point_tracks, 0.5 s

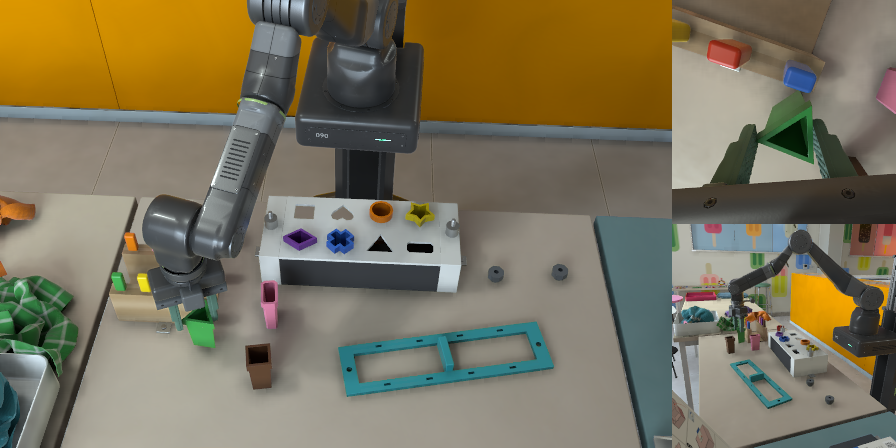R -229 152 1268, 0 67 74, 94 -25 23, 47. Base. Camera 1125, 0 -67 -74
0: (184.3, 269.8, 1.179)
1: (174.8, 321.7, 1.260)
2: (214.9, 310.3, 1.276)
base: (0.000, 0.000, 0.000)

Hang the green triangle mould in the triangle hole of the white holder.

0: (182.0, 231.1, 1.121)
1: (173.0, 287.9, 1.202)
2: (213.5, 276.8, 1.217)
